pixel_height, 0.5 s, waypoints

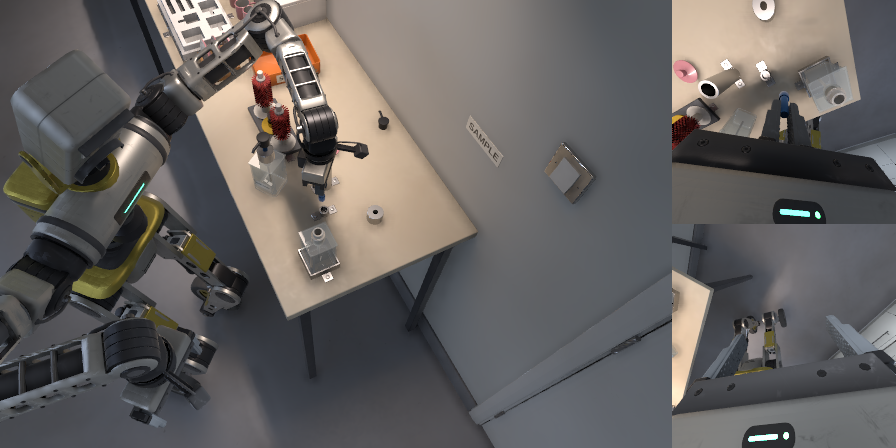R -248 823 174, 0 100 0, -33 0 -94, 110. L -24 925 628, 0 100 0, -25 0 -97, 11. Base. Camera 1120, 1 87 50, 100 -1 0

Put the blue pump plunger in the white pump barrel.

R176383297 L316214213500500500498 B500500500
